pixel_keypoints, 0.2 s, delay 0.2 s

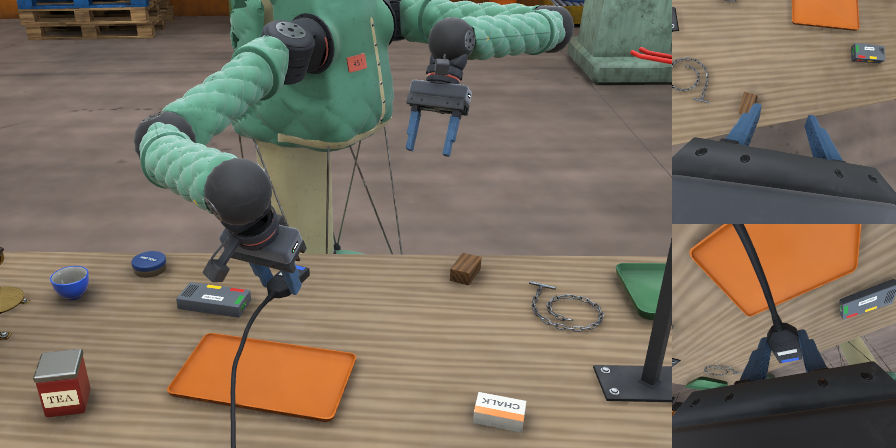R -85 88 1097, 21 63 75, -89 -19 41, 39. L 176 -147 1363, -21 98 -3, -90 -18 40, 62. Camera 1506, -3 -89 -46

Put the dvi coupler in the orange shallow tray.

R398602508436673509410661504 L604293500
